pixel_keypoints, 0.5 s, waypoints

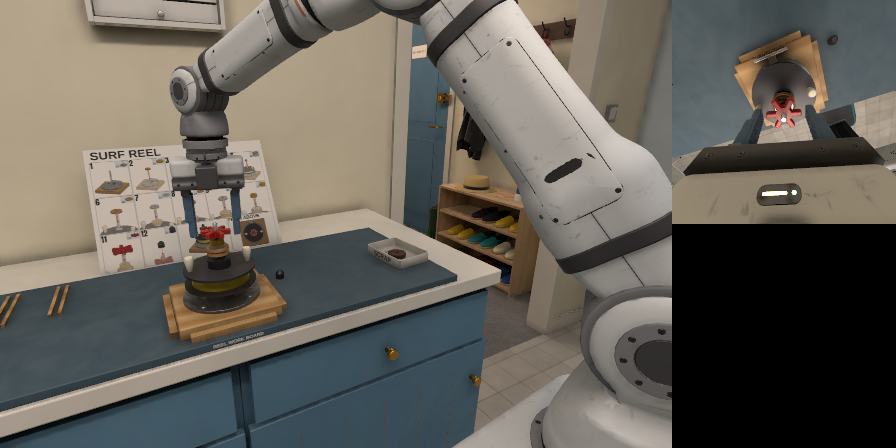R -208 7 670, 1 95 31, 98 -8 20, 61. Camera 381, -1 -95 -31

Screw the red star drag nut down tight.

R371401500367506506392503495
